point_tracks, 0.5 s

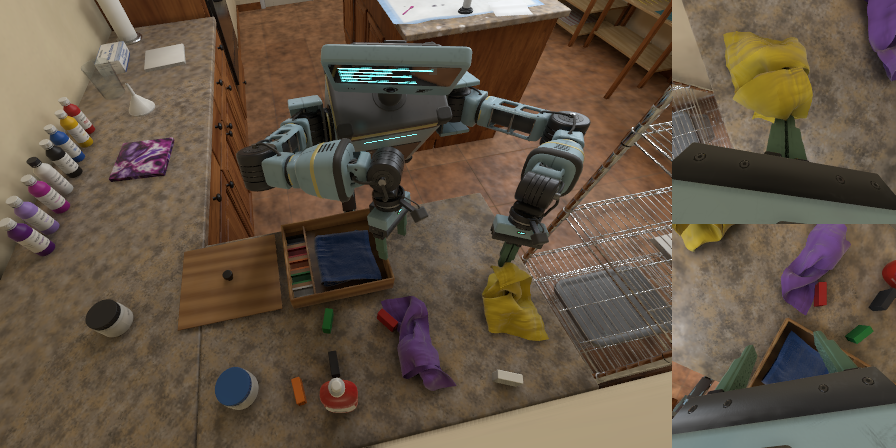R 138 44 779, 18 74 65, -59 61 -53, 80. L 437 99 831, -7 84 54, -95 -22 22, 2. Base. Camera 1763, -5 -57 -82
0: (388.1, 202.7, 0.701)
1: (401.7, 228.3, 0.806)
2: (381.3, 254.7, 0.753)
10: (520.8, 222.2, 0.766)
11: (498.7, 260.1, 0.833)
12: (507.6, 262.1, 0.828)
base: (0.000, 0.000, 0.000)

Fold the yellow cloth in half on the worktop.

0: (388.2, 202.7, 0.701)
1: (401.7, 228.3, 0.806)
2: (381.3, 254.8, 0.753)
10: (516.4, 201.9, 0.772)
11: (495.8, 241.7, 0.837)
12: (504.0, 243.3, 0.833)
